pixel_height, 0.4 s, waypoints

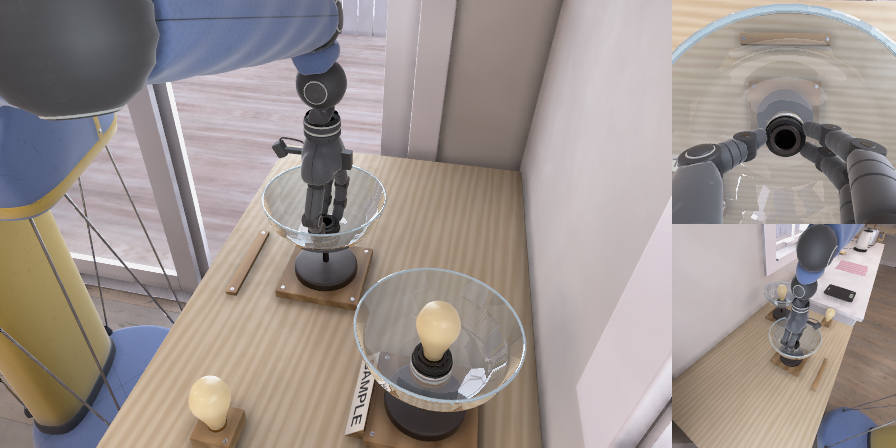R -28 571 720, -1 100 0, 29 0 96, 43, tips 0 -33 176, 15 33 178, -15 32 178. Base. Camera 713, -1 63 78, 100 1 0

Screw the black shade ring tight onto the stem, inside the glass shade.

R323219142499587500485t500516495i500488497m500489497 B500500500
